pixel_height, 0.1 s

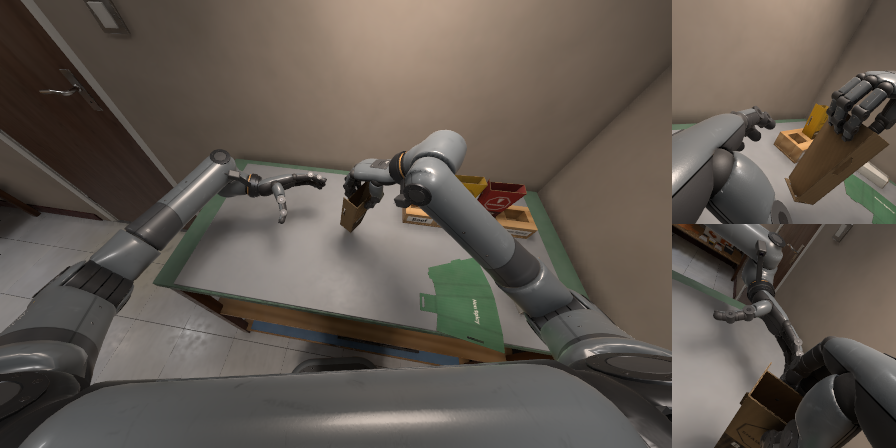R 59 418 382, -13 99 9, -78 -15 61, 30, tips 17 21 123, 25 67 124, 6 68 124, -14 67 121. L -83 474 415, 73 40 -56, -64 9 -77, 96, tips 16 37 107, 32 -130 106, 6 -131 108, -21 -131 104. Base. Camera 631, 0 81 59, 100 0 0

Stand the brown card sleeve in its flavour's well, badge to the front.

R381192223499528499486t501510498i500494499m500497499r500497500 L296216138527508517500t500501499i500500501m500500500r500500500 B500500500
